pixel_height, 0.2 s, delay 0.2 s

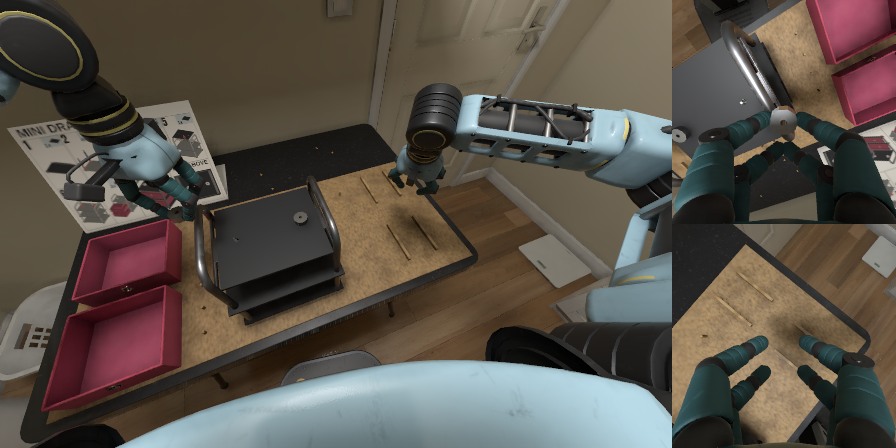R 185 376 389, 21 91 37, 87 0 -48, 30, tips 18 -23 131, 19 23 131, -19 23 131, -19 -23 131. L -256 286 240, 0 100 0, -99 0 11, 20, tips 18 18 131, 19 -19 131, -19 -6 130, -19 5 130. Base. Camera 583, 0 82 58, 100 0 0

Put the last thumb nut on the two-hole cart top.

R413180207500500500501t500500500i500500500m500500500r500500500 L215198305500534499485t500488496i501521491m500516492r500485492 B500500500
